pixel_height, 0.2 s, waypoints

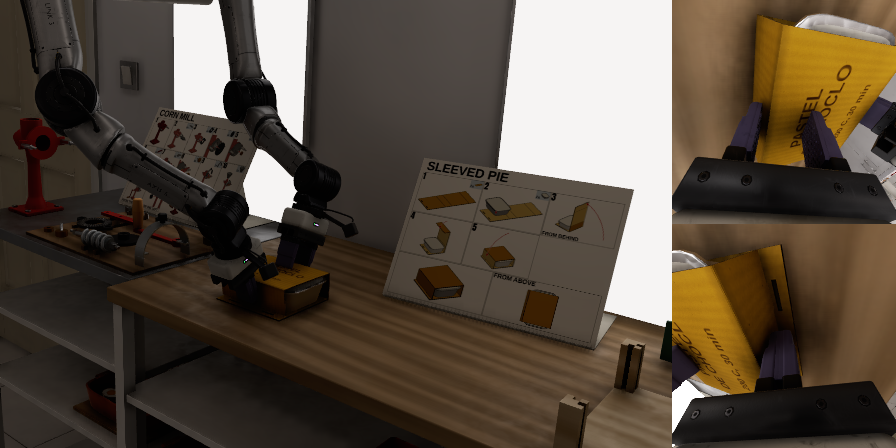R -141 503 1306, 22 93 30, -55 37 -75, 0. L -61 475 1413, -23 92 -32, -54 -40 -74, 45. Base. Camera 536, 1 27 96, 100 -5 0

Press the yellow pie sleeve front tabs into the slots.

R245293031501500500500 L291264058499500501505 B500500500
